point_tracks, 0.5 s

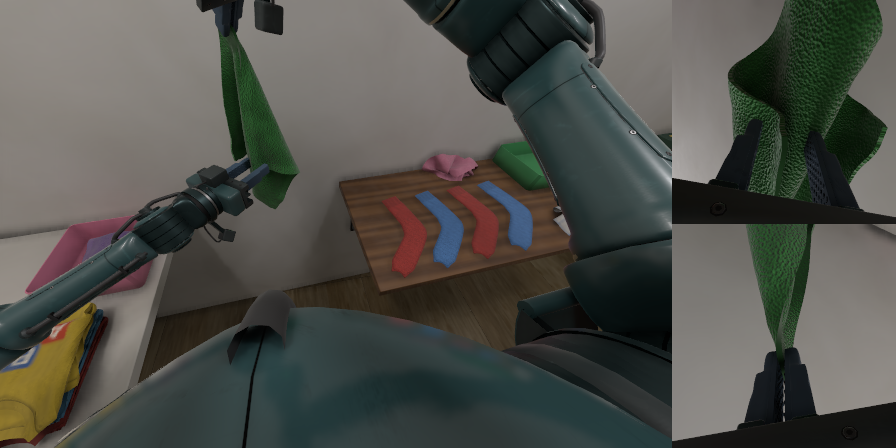R -164 -302 336, -47 -5 88, -70 63 -33, 4. L -177 -123 486, 46 -64 62, -89 -36 29, 38. Base. Head -14 50. Camera 1334, 0 -64 -77
0: (230.2, -64.6, 0.230)
1: (232.6, 19.1, 0.340)
2: (218.9, 24.5, 0.332)
10: (209.2, 197.6, 0.412)
11: (243.5, 162.6, 0.495)
12: (264.3, 170.1, 0.478)
base: (0.000, 0.000, 0.000)
head: (-0.247, 0.871)

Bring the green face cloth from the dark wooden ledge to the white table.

0: (230.2, -65.0, 0.230)
1: (233.2, 18.8, 0.340)
2: (218.1, 24.6, 0.332)
10: (214.4, 195.6, 0.416)
11: (247.6, 161.2, 0.498)
12: (268.4, 168.6, 0.482)
